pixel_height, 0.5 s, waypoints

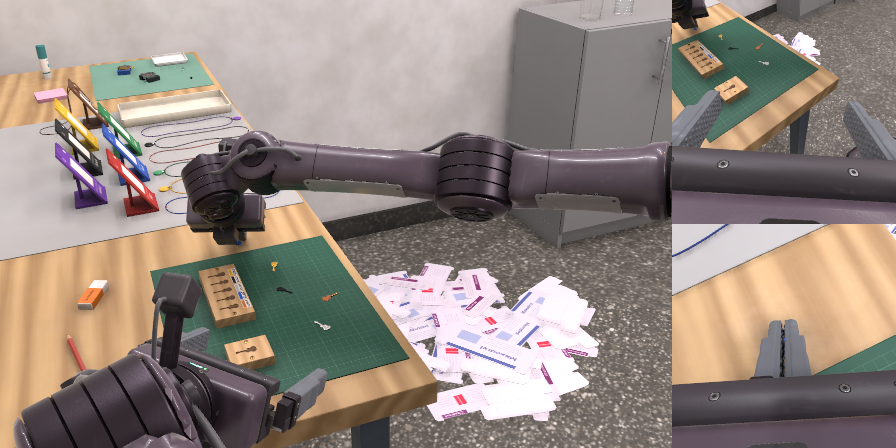R -181 554 1005, 2 74 68, 100 0 -3, 2. L -89 407 498, 33 40 86, 91 11 -40, 110. Camera 567, -2 48 88, 100 4 0

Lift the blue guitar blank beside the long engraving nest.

R240225027499494500503 L261352153497493499460
